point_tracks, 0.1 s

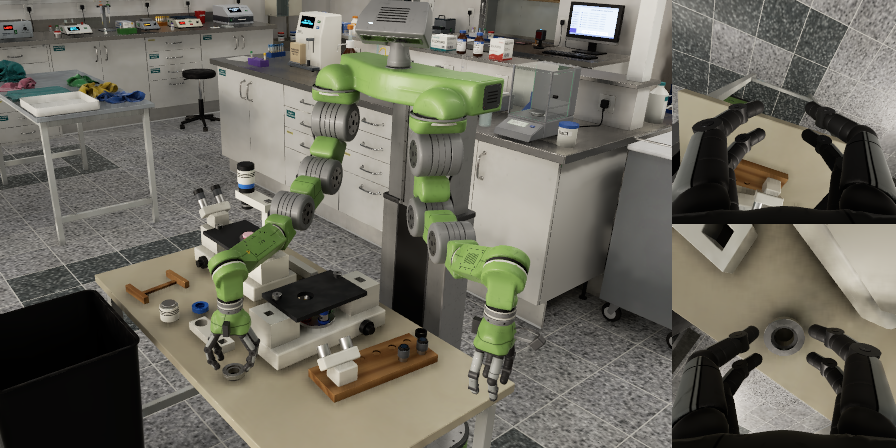R -251 335 1582, -2 92 40, 100 5 -8, 55, tips 18 -35 147, 18 35 146, -18 35 146, -18 -36 147. L 307 316 1289, -2 92 39, -54 32 -78, 45, tips 19 31 146, 18 -30 147, -18 -31 146, -18 30 147. Base. Camera 976, 2 -92 -39
0: (229.9, 317.9, 1.535)
1: (217.3, 359.0, 1.585)
2: (247.2, 361.2, 1.579)
3: (0.018, -0.035, 0.147)
4: (0.018, 0.035, 0.146)
5: (-0.018, 0.035, 0.146)
6: (-0.018, -0.036, 0.147)
10: (496.1, 330.2, 1.242)
11: (483.2, 390.3, 1.263)
12: (494.6, 373.6, 1.314)
13: (0.019, 0.031, 0.146)
14: (0.018, -0.030, 0.147)
15: (-0.018, -0.031, 0.146)
16: (-0.018, 0.030, 0.147)
base: (0.000, 0.000, 0.000)

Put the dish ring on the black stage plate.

0: (230.5, 325.4, 1.543)
1: (217.9, 366.1, 1.594)
2: (247.8, 368.3, 1.588)
4: (0.018, 0.036, 0.146)
5: (-0.018, 0.036, 0.146)
10: (496.0, 330.2, 1.241)
11: (483.1, 390.2, 1.263)
12: (494.4, 373.5, 1.314)
14: (0.018, -0.031, 0.147)
